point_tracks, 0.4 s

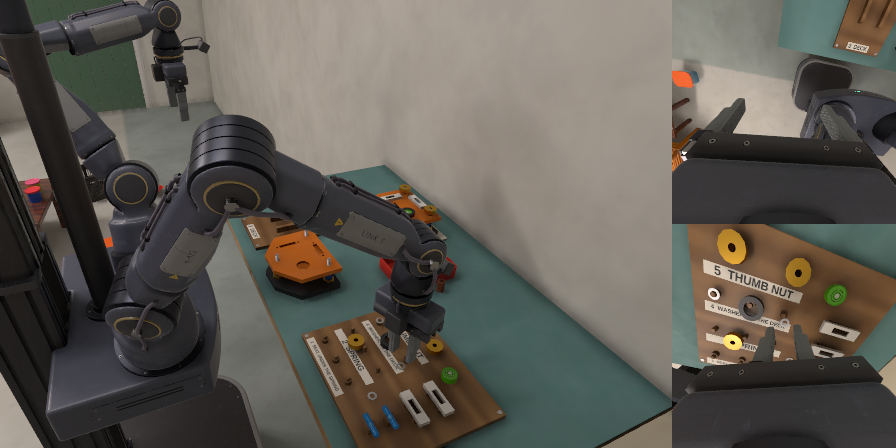R 119 223 803, -2 84 54, 73 38 -57, 26. L -405 -296 1164, -2 84 54, 49 48 -73, 110. Base. Camera 663, 2 -84 -54
0: (409.1, 297.8, 0.738)
1: (391.4, 341.7, 0.816)
2: (412.5, 355.7, 0.790)
10: (169.3, 59.6, 1.098)
11: (184.0, 115.7, 1.116)
12: (171.9, 100.7, 1.211)
base: (0.000, 0.000, 0.000)

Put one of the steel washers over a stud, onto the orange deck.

0: (407.4, 312.3, 0.756)
1: (390.4, 353.8, 0.834)
2: (410.9, 368.0, 0.808)
10: (169.4, 59.6, 1.098)
11: (184.1, 115.7, 1.116)
12: (172.0, 100.6, 1.211)
